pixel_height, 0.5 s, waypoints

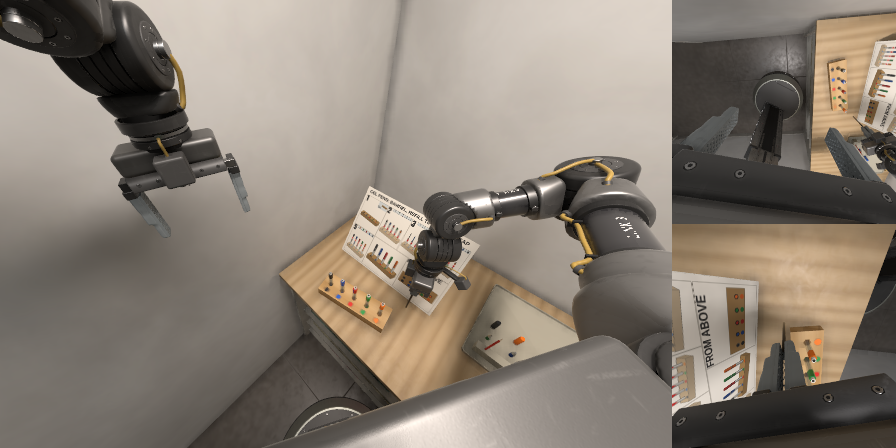R 230 604 312, 0 100 0, -42 0 -91, 4. L -208 250 259, 4 100 -8, 88 0 48, 110. Base. Camera 793, 0 72 69, 100 0 0

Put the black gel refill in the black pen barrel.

R356256240500472500496 L205214543500500500500 B500500500
